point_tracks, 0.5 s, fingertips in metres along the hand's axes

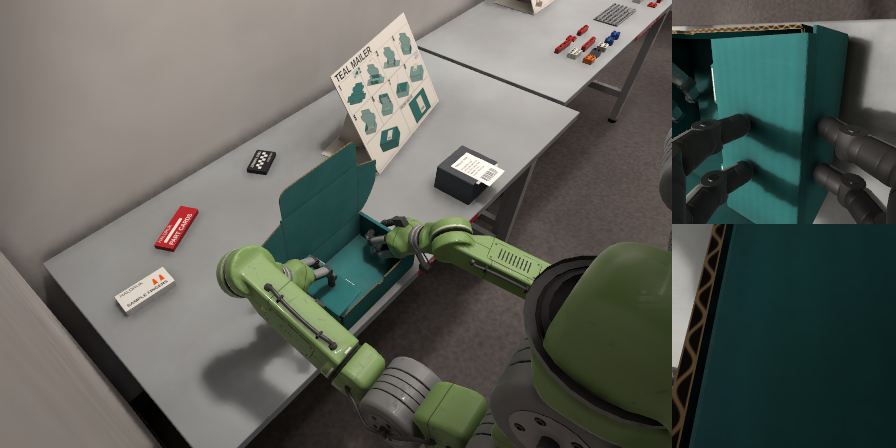R 101 31 1144, -49 0 87, -72 56 -40, 4, tips 18 -10 146, 18 9 142, -18 9 143, -18 -11 146. L -42 137 983, 40 24 89, -54 84 1, 45, tips 18 30 147, 18 -31 147, -18 -30 147, -18 30 146. Base. Camera 893, -2 -68 -73
0: (408.8, 237.3, 1.039)
1: (380.8, 233.0, 1.149)
2: (373.9, 238.7, 1.139)
3 thumb: (0.018, -0.010, 0.146)
4 index: (0.018, 0.009, 0.142)
5 middle: (-0.018, 0.009, 0.143)
6 ring: (-0.018, -0.011, 0.146)
10: (286.0, 282.3, 0.877)
11: (305.9, 303.5, 0.984)
12: (323.1, 276.8, 0.983)
13 thumb: (0.018, 0.030, 0.147)
14 index: (0.018, -0.031, 0.147)
15 middle: (-0.018, -0.030, 0.147)
16 ring: (-0.018, 0.030, 0.146)
base: (0.000, 0.000, 0.000)

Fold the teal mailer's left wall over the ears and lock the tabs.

0: (410.7, 240.8, 1.047)
1: (380.9, 235.8, 1.154)
2: (375.3, 240.6, 1.146)
3 thumb: (0.018, 0.002, 0.140)
4 index: (0.017, 0.000, 0.137)
5 middle: (-0.018, -0.014, 0.129)
6 ring: (-0.019, 0.010, 0.135)
10: (293.1, 283.5, 0.875)
11: (305.5, 303.4, 0.985)
12: (322.8, 280.4, 0.987)
13 thumb: (0.019, 0.025, 0.147)
14 index: (0.018, -0.029, 0.146)
15 middle: (-0.018, -0.029, 0.146)
16 ring: (-0.018, 0.025, 0.147)
